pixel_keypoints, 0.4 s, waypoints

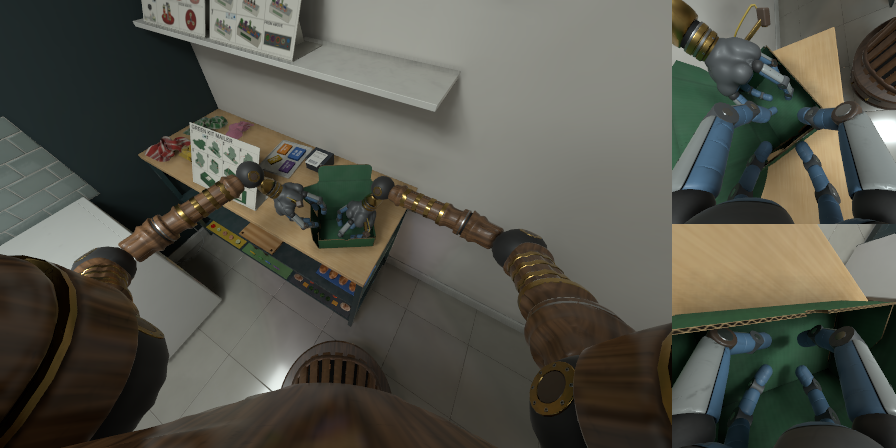R 50 27 991, -41 54 74, -67 -72 16, 58, tips 0 -38 178, 40 0 179, 0 40 179, -38 -2 178. L -83 -33 871, 64 42 64, 5 81 -58, 60, tips 0 40 179, 40 0 179, 0 -40 179, -40 0 179. Base. Head 5 55. Camera 859, 0 -57 -82

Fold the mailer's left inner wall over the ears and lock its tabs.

R523487512517522510503498511t500483505i500500500m500500500r481503506 L457457499480494499480467506t500501500i500500500m500500500r502499500 B500500501
